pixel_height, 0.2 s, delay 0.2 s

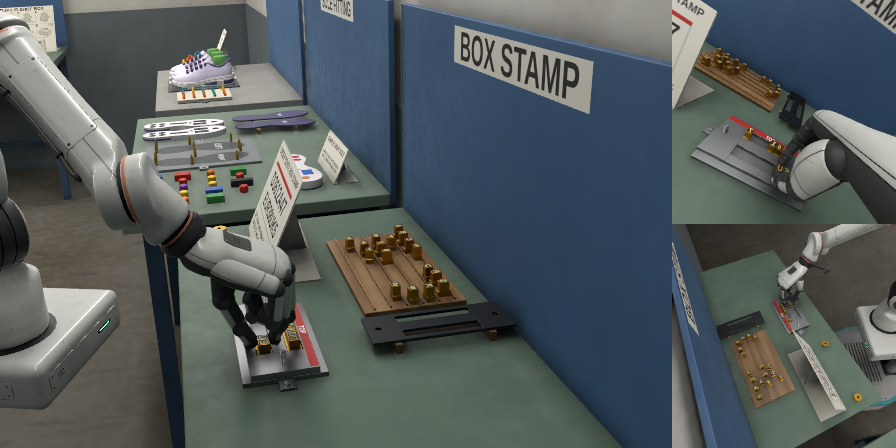R -127 522 950, 4 99 11, 98 -6 17, 3, tips 23 49 177, 22 82 179, 9 63 94, -14 59 84, -31 58 76. Base. Camera 563, -1 35 94, 100 4 0

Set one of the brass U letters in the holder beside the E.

R261330046500500500504t500497500i500503500m500499500r500500500l501500501 B500500500
